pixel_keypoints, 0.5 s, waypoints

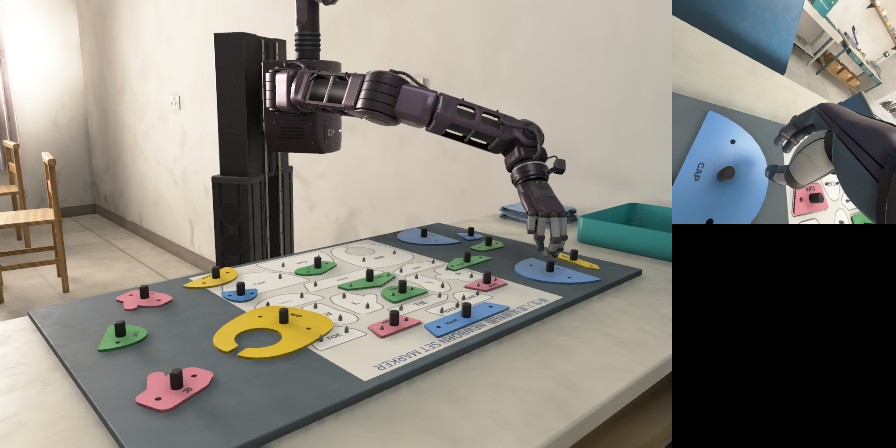R 365 42 971, -1 97 23, 16 23 -96, 23, tips 13 21 105, 20 57 105, 5 57 105, -8 34 55, -18 32 50. Base. Camera 333, 0 -97 -23

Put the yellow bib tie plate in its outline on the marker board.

R714433500700528503715540497t500500500i500500500m500500500r500500500l500500500 B502501611
